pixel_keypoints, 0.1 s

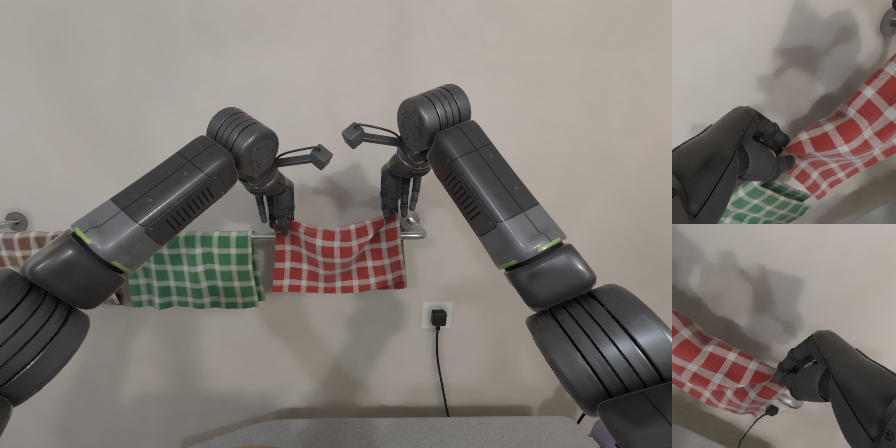R 105 -19 574, -1 87 49, -4 -49 87, 0, tips 12 56 119, 21 49 123, 3 61 126, -12 48 119, -28 54 110. L -100 8 582, 1 87 50, -5 50 -87, 2, tips 15 -42 124, 21 -60 127, 4 -59 126, -13 -63 121, -28 -60 109. Base. Head 0 14. Camera 1533, 0 -97 -25

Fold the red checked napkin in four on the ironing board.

R560392501554487501552480501t507524484i498486493m502488494r500500500l500500500 L441417497448508502449502493t500493498i499508497m500504499r500500500l500500500 B500500500
